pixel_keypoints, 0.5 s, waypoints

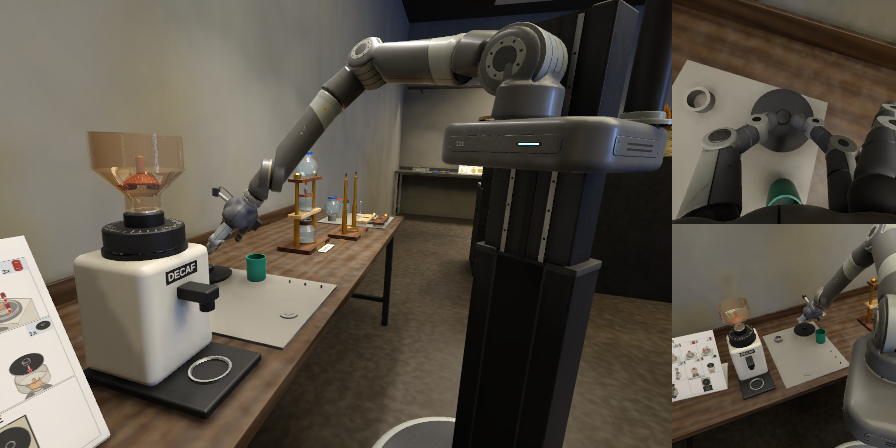R -360 64 1008, -66 72 22, 7 -24 97, 16, tips 0 -20 175, 30 123 159, 0 19 178, -30 122 159. Base. Camera 388, 3 -98 -21

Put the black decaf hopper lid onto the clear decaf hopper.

R402495506376540510380536501t500501500i500502498m500499500r500503497 B500500500
